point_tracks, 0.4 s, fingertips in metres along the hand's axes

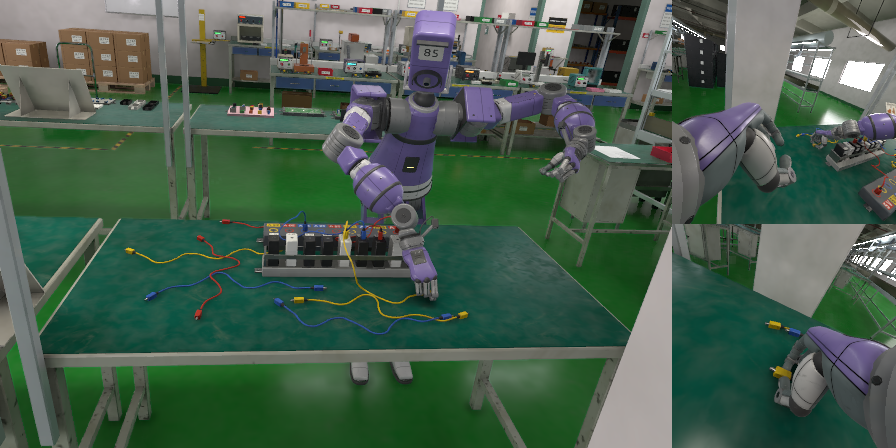R 248 195 1324, 17 89 43, 15 41 -90, 1, tips 17 35 106, 19 57 108, 6 44 64, -10 42 57. L 625 -144 1495, -81 58 12, -2 -23 97, 8, tips 18 -30 107, 18 -64 108, 6 -43 74, -10 -40 66. Base. Camera 692, 7 -91 -40
0: (423.9, 257.5, 1.272)
1: (426.6, 294.0, 1.333)
2: (429.1, 298.2, 1.314)
3 thumb: (0.017, 0.035, 0.106)
4 index: (0.019, 0.057, 0.108)
5 middle: (0.006, 0.044, 0.064)
6 ring: (-0.010, 0.042, 0.057)
10: (576.7, 151.5, 1.480)
11: (540.2, 174.7, 1.509)
12: (544.2, 176.0, 1.481)
13 thumb: (0.018, -0.030, 0.107)
14 index: (0.018, -0.064, 0.108)
15 middle: (0.006, -0.043, 0.074)
16 ring: (-0.010, -0.040, 0.066)
base: (0.000, 0.000, 0.000)

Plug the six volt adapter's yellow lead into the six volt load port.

0: (422.1, 233.1, 1.249)
1: (425.6, 272.3, 1.306)
2: (428.2, 275.8, 1.288)
3 thumb: (0.020, 0.053, 0.095)
4 index: (0.022, 0.040, 0.096)
5 middle: (0.006, 0.045, 0.062)
6 ring: (-0.010, 0.043, 0.056)
10: (576.7, 151.5, 1.480)
11: (540.2, 174.7, 1.509)
12: (544.3, 176.0, 1.481)
13 thumb: (0.018, -0.029, 0.106)
15 middle: (0.006, -0.044, 0.075)
